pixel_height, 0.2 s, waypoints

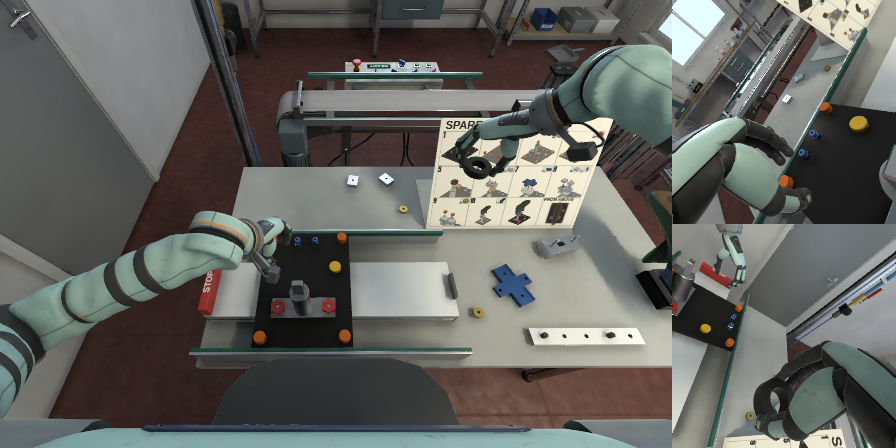R 251 376 383, 0 100 0, -87 0 50, 38, tips 13 13 104, 18 63 105, 4 64 105. L -118 527 298, 1 100 0, -35 0 -94, 37, tips 13 -15 104, 20 -64 105, 5 -64 105. Base. Head 0 54. Camera 718, 0 82 57, 100 0 0

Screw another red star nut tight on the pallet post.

R477164342500500500485t500517497i499490498m500494499 L277249190500500500499t500500500i500499500m500500500 B500501500
